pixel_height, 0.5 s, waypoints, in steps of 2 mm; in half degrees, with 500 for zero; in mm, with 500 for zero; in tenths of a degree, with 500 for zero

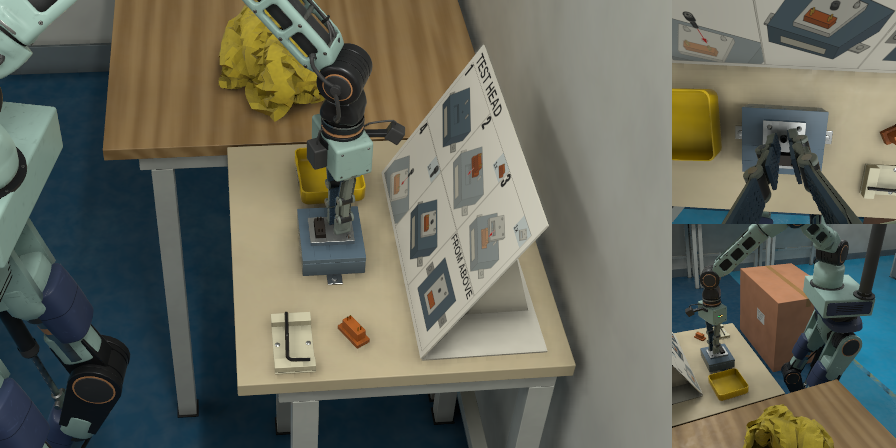R 37 1213 1294, 0 100 1, 41 1 -91, 14. Base. Camera 2082, 2 69 73, 100 -3 0

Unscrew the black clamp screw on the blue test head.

R338218433499535500500 B500500500
